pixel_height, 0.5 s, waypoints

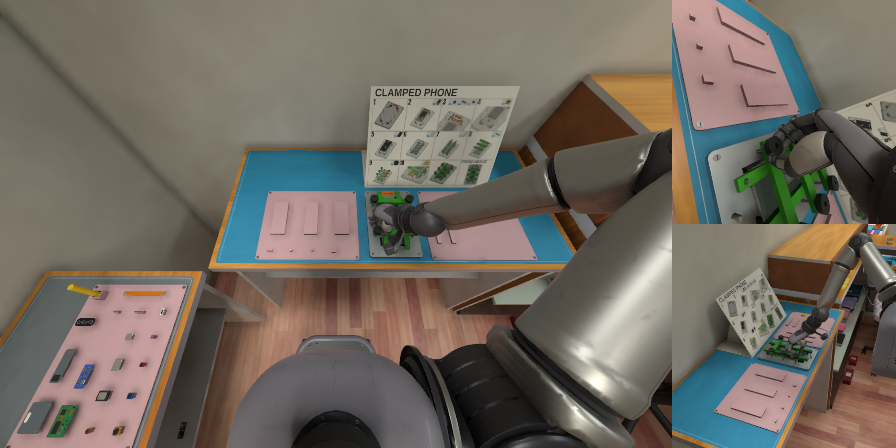R 121 548 312, 0 100 1, -51 -1 86, 15, tips 11 26 104, 21 56 105, 5 52 104, -9 36 47. Base. Head 0 59. Camera 603, 0 86 51, 100 0 0

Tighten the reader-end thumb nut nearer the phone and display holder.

R378229055499514500486t515528486i496483494m499491496r500499500 B500500500
